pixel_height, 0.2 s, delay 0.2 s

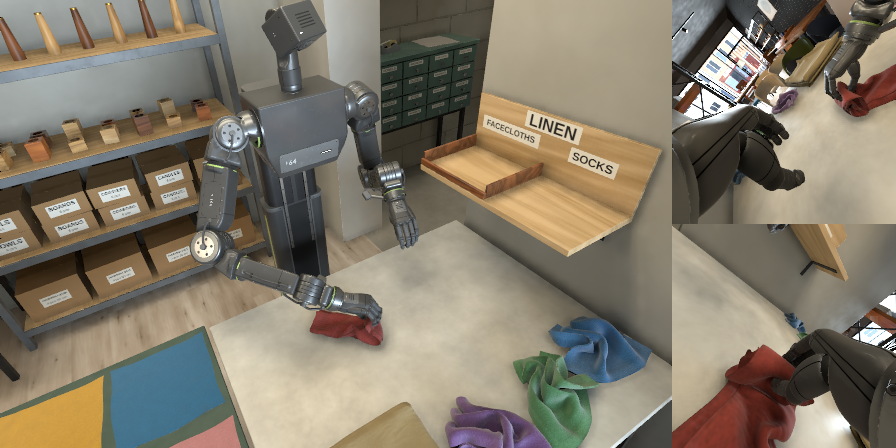R 30 858 744, 38 93 -1, 93 -38 -2, 9, tips 13 31 103, 17 53 105, 3 53 105, -11 50 103, -23 50 92. L 134 736 917, 12 97 -22, -15 24 96, 44, tips 12 -11 104, 18 -67 105, 4 -68 105, -11 -68 102, -23 -70 91. Base. Camera 907, -4 58 81, 100 8 0

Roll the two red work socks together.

R365317043499506471491t500507497i500494498m500499499r500499499l500500500 L400240171500500500501t500500500i500500500m500500500r500500500l500500500 B500500500
